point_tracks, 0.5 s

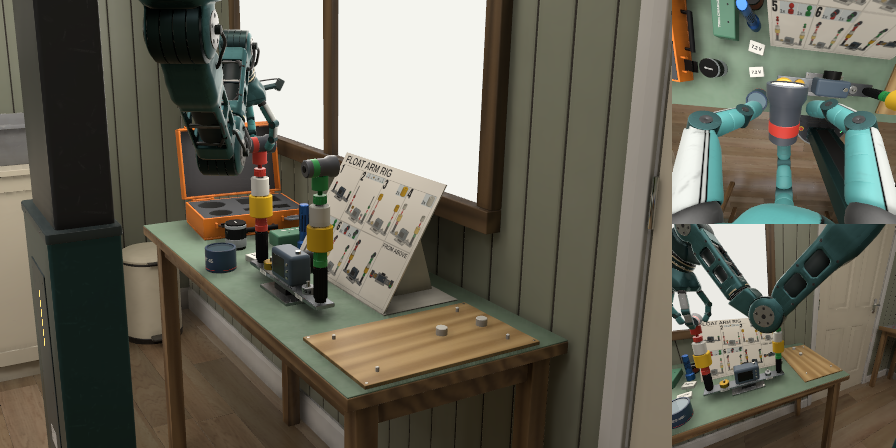R -189 -183 1865, 12 94 33, 8 32 -94, 59, tips 0 -38 152, 33 19 152, -32 19 152. Base. Camera 635, 0 -96 -27
0: (244.1, 91.1, 1.825)
1: (252.5, 139.2, 1.902)
2: (252.0, 147.1, 1.827)
3: (0.000, -0.038, 0.152)
4: (0.033, 0.019, 0.152)
5: (-0.032, 0.019, 0.152)
base: (0.000, 0.000, 0.000)

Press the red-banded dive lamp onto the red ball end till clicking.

0: (246.4, 54.4, 1.821)
1: (252.3, 104.1, 1.902)
2: (253.6, 111.0, 1.817)
3: (0.000, -0.044, 0.152)
4: (0.037, 0.022, 0.153)
5: (-0.037, 0.022, 0.152)
